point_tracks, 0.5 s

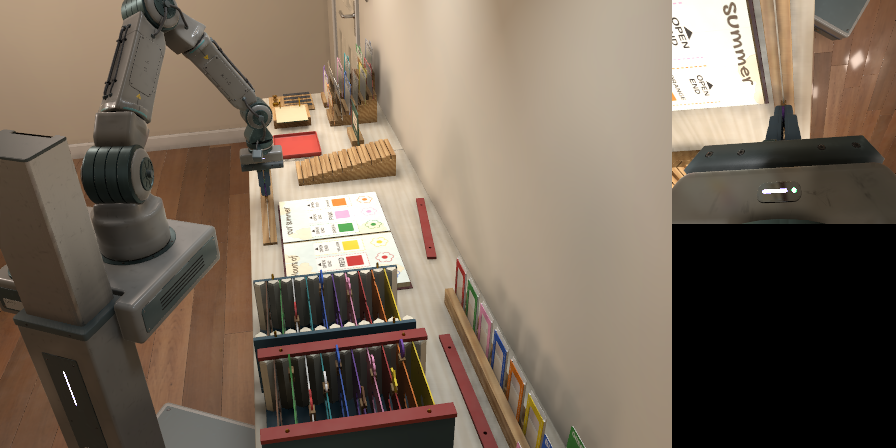R -192 -92 1696, 5 85 52, -99 11 -9, 2. Base. Camera 847, -5 -85 -52
0: (259.6, 149.0, 1.633)
1: (268.7, 188.8, 1.697)
2: (260.6, 189.7, 1.695)
base: (0.000, 0.000, 0.000)

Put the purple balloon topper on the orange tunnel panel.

0: (261.3, 120.4, 1.553)
1: (270.3, 163.3, 1.616)
2: (262.6, 164.1, 1.614)
